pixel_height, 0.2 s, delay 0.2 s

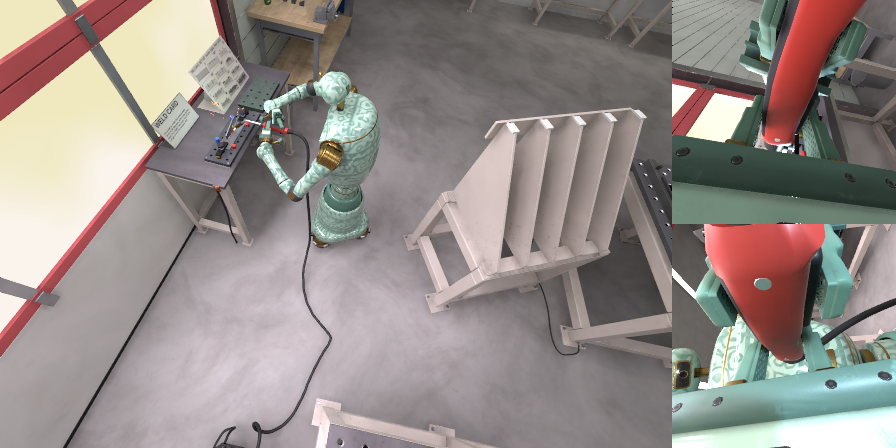R -224 1214 1290, 39 -1 -92, -12 99 -6, 34. L -298 1216 1315, 0 0 100, 0 100 0, 41. Base. Camera 1351, 7 87 48, 100 -8 0

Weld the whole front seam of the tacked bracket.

R281128139499500500466 L269125135500500500495 B500500500
